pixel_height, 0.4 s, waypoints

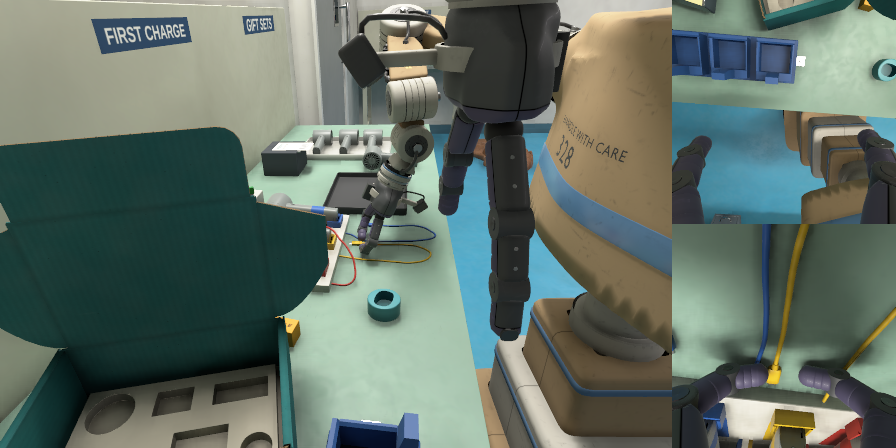R 30 417 689, -41 91 0, 1 0 -100, 23, tips 0 -21 130, 0 19 131. L 88 146 239, 0 100 0, 4 0 100, 126, tips 0 75 146, 0 -74 147. Base. Camera 419, -2 47 88, 100 5 0

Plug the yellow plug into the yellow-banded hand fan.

R360247000500504500498t500501500i500500500 L470243273 B500500500
